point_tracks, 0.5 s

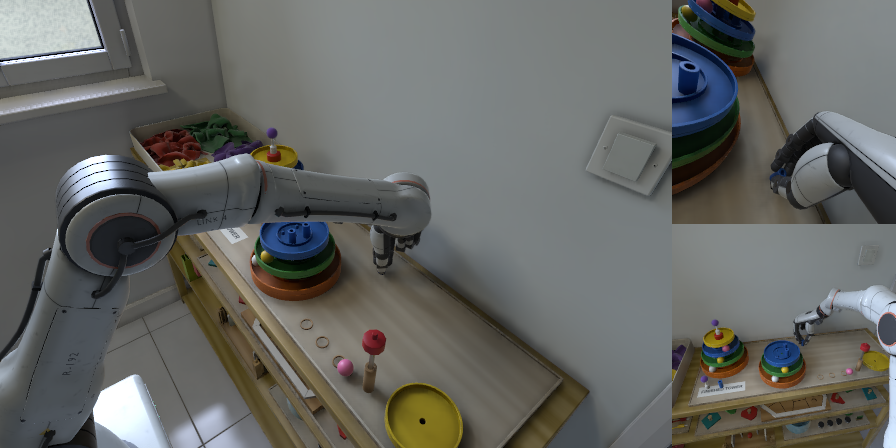R 108 88 908, -1 79 61, 17 -60 78, 5, tips 23 52 176, 34 77 178, 9 80 178, -14 57 87, -30 57 78. Base. Camera 663, 2 -79 -61
0: (386.6, 219.6, 0.834)
1: (381.3, 264.6, 0.898)
2: (382.1, 257.3, 0.917)
3: (0.023, 0.052, 0.176)
4: (0.034, 0.077, 0.178)
5: (0.009, 0.080, 0.178)
6: (-0.014, 0.057, 0.087)
7: (-0.030, 0.057, 0.078)
base: (0.000, 0.000, 0.000)

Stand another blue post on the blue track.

0: (386.6, 215.5, 0.827)
1: (381.3, 260.3, 0.893)
2: (382.0, 254.5, 0.909)
3: (0.022, 0.063, 0.173)
4: (0.033, 0.072, 0.176)
5: (0.009, 0.072, 0.175)
6: (-0.014, 0.058, 0.081)
7: (-0.030, 0.059, 0.073)
